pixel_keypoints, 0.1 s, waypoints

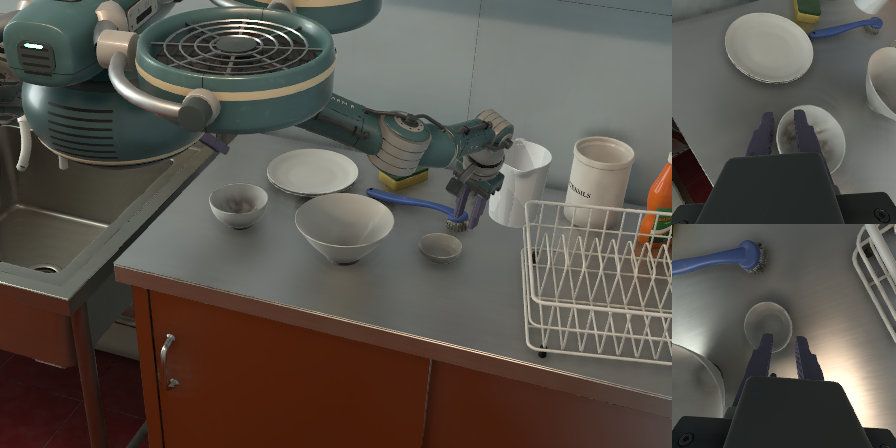R 241 -14 1720, -7 61 79, 69 60 -40, 24. L -235 -154 1866, 66 44 60, 59 19 -79, 21. Camera 1031, 3 -84 -54

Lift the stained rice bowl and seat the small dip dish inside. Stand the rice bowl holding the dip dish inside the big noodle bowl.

R640434505619487504636508505 L337348504
